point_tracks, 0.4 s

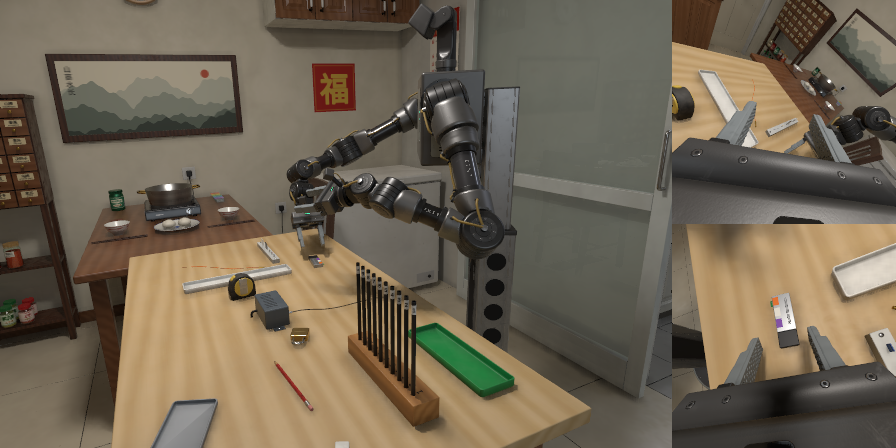R -82 68 1488, 21 89 -40, -96 11 -26, 61. L -90 -67 1246, -84 9 54, 37 -63 68, 71. Base. Camera 1309, -4 -96 -26
0: (305.1, 212.2, 1.537)
1: (322.7, 241.2, 1.499)
2: (300.1, 244.1, 1.478)
10: (338.7, 194.5, 1.182)
11: (310.5, 190.9, 1.278)
12: (297.4, 209.4, 1.215)
base: (0.000, 0.000, 0.000)

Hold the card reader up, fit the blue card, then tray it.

0: (306.0, 221.4, 1.534)
1: (322.2, 251.0, 1.496)
2: (302.0, 253.6, 1.477)
10: (338.7, 194.6, 1.181)
11: (310.5, 190.9, 1.277)
12: (297.4, 209.4, 1.215)
